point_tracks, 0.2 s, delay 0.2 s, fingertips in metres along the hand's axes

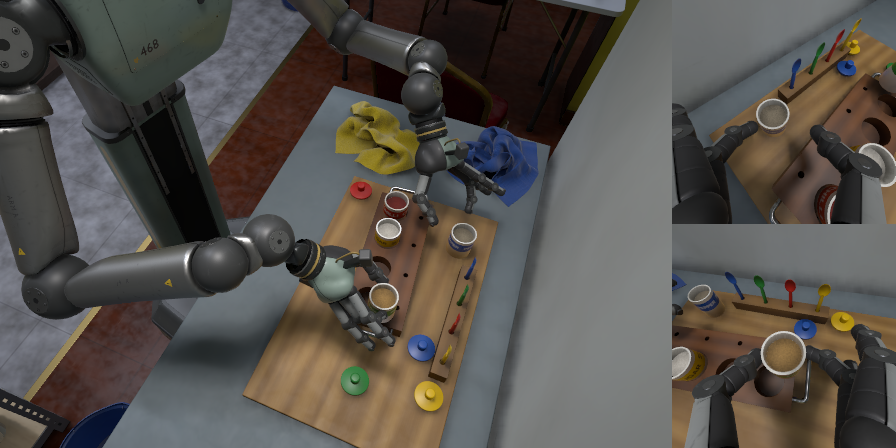R 75 125 793, 74 43 51, -9 82 -56, 44, tips 0 -32 145, 23 81 144, 0 30 146, -23 78 145. L 226 -24 914, 27 95 16, -93 30 -22, 60, tips 0 40 145, 23 -103 129, 0 -38 147, -23 -103 129. Base. Camera 1664, 1 -56 -83
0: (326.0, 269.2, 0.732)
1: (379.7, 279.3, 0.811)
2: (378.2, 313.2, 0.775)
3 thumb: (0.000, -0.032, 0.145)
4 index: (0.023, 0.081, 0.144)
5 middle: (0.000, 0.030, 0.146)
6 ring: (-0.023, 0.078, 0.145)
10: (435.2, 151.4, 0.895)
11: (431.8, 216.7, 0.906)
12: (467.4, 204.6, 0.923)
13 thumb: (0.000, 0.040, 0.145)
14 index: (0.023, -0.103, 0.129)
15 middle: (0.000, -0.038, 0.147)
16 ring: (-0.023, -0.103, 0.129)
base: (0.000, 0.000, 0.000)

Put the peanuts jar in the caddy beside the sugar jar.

0: (326.9, 229.4, 0.773)
1: (376.1, 241.0, 0.854)
2: (377.9, 264.5, 0.827)
3 thumb: (0.000, -0.018, 0.142)
4 index: (0.023, 0.078, 0.145)
5 middle: (0.000, 0.010, 0.141)
6 ring: (-0.023, 0.078, 0.146)
10: (443.2, 157.3, 0.887)
11: (444.8, 223.3, 0.897)
12: (478.4, 207.8, 0.919)
